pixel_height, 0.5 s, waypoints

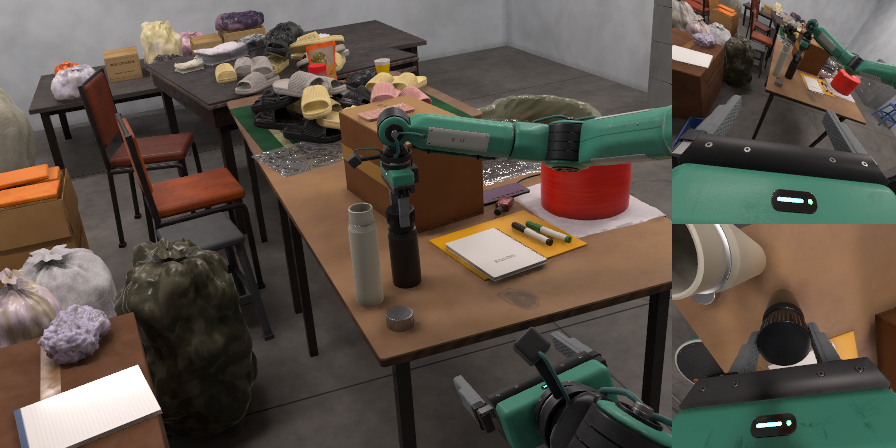R 68 695 1505, -1 100 1, -19 -1 98, 62. L 140 503 667, -20 23 95, 94 -21 25, 110. Camera 870, -5 42 91, 99 11 0

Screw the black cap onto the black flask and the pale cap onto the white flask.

R400219163499500500491 L511365367500500500500
